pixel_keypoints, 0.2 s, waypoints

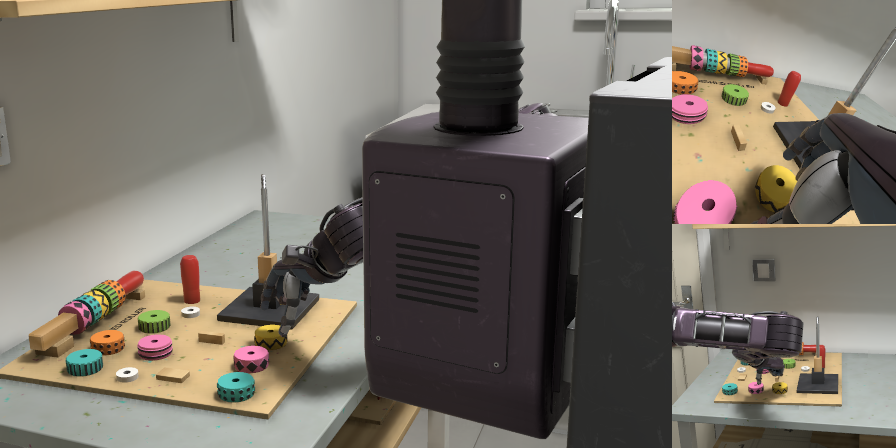R -89 132 1202, -35 90 25, -43 -39 81, 41, tips 13 2 105, 13 76 105, 5 37 62, -8 34 56, -18 33 50. Base. Camera 541, -2 -96 -29

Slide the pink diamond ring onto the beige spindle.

R489550498448666482439642485t500500500i500500501m500500499r500500500l501500499 B500500500
